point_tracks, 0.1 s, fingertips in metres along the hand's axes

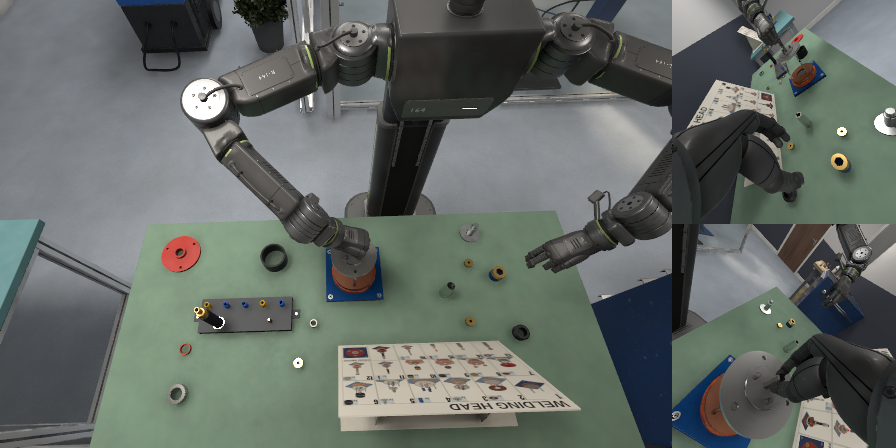R 44 60 806, 3 46 89, 100 -4 -1, 0, tips 13 30 105, 14 48 105, 5 38 53, -9 36 47, -18 35 43. L 477 80 775, 2 46 89, 96 -26 11, 43, tips 13 -12 104, 20 -68 105, 5 -67 105, -9 -34 56, -18 -32 50. Base. Camera 936, -2 -46 -89
0: (354.5, 225.1, 0.699)
1: (349.1, 248.0, 0.806)
2: (357.4, 247.6, 0.806)
3 thumb: (0.013, 0.030, 0.105)
4 index: (0.014, 0.048, 0.105)
5 middle: (0.005, 0.038, 0.053)
6 ring: (-0.009, 0.036, 0.047)
7 little: (-0.018, 0.035, 0.043)
10: (572.7, 235.5, 0.668)
11: (553.3, 253.9, 0.778)
12: (529.0, 261.3, 0.772)
13 thumb: (0.013, -0.012, 0.104)
14 index: (0.020, -0.068, 0.105)
15 middle: (0.005, -0.067, 0.105)
16 ring: (-0.009, -0.034, 0.056)
17 little: (-0.018, -0.032, 0.050)
base: (0.000, 0.000, 0.000)

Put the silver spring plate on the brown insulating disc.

0: (353.5, 228.6, 0.717)
1: (348.1, 250.8, 0.824)
2: (356.2, 250.4, 0.824)
3 thumb: (0.015, 0.043, 0.101)
4 index: (0.015, 0.036, 0.101)
10: (572.7, 235.5, 0.668)
11: (553.4, 253.9, 0.778)
12: (528.9, 261.2, 0.772)
17 little: (-0.018, -0.033, 0.050)
